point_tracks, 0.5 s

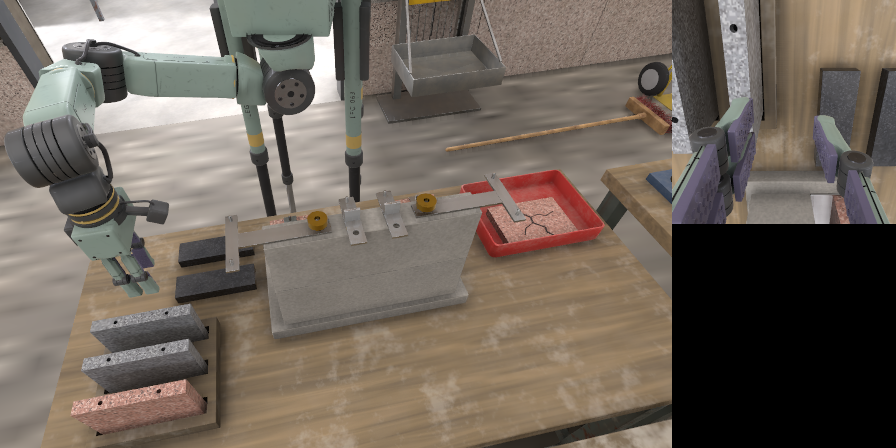R -309 77 646, 5 65 76, -18 -74 65, 42. Base. Camera 711, -4 -66 -75
0: (106.0, 222.3, 0.555)
1: (139.1, 287.7, 0.626)
2: (144.0, 256.0, 0.666)
base: (0.000, 0.000, 0.000)

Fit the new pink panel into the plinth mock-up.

0: (78.0, 311.3, 0.481)
1: (118.2, 374.8, 0.551)
2: (125.2, 333.4, 0.592)
